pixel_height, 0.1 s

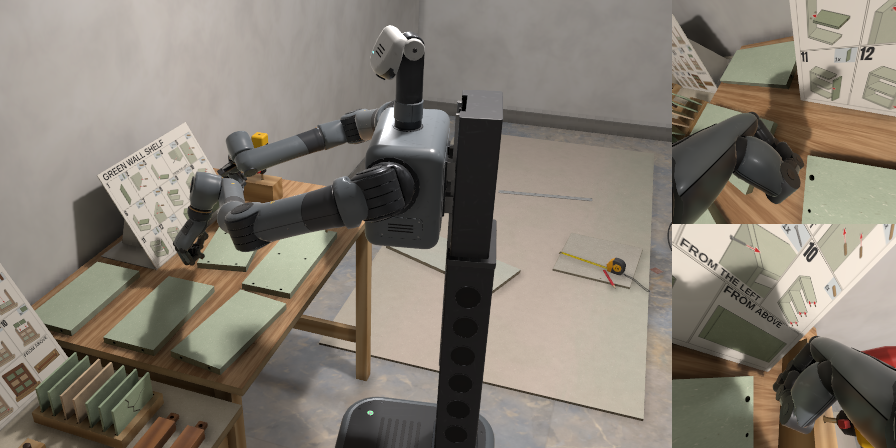R -319 1038 2090, 28 95 11, -64 9 76, 0, tips 25 43 81, 23 47 124, 6 44 75, -13 40 67. L -388 1047 1703, 28 94 17, 80 -33 50, 0, tips 36 -44 84, 22 -34 118, 6 -44 75, -13 -40 67. Base. Camera 1092, -1 48 88, 100 1 0

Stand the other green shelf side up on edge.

R239197037500499500500t500500499i500501500m500500501r500500500 L199262031t494505496i501482507m500500500r500500500 B500500500
